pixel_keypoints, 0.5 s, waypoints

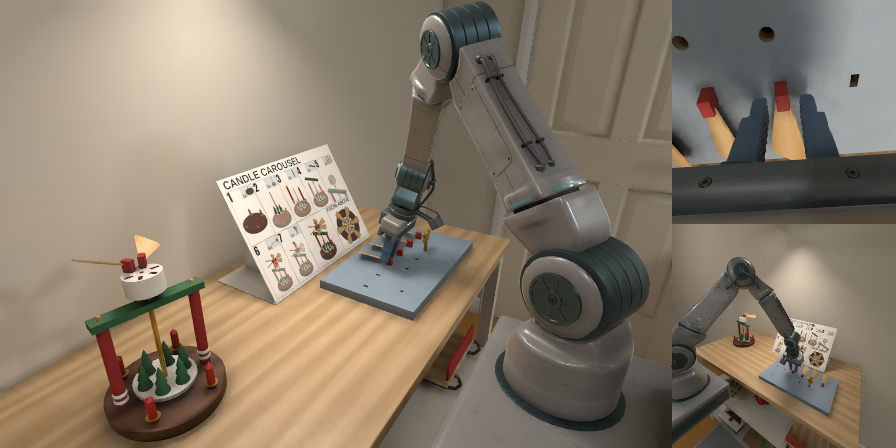R 130 77 1059, -20 83 52, -56 34 -76, 24. Base. Camera 544, -1 -92 -40

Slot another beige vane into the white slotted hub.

R564475494552534486549538503 B500500500
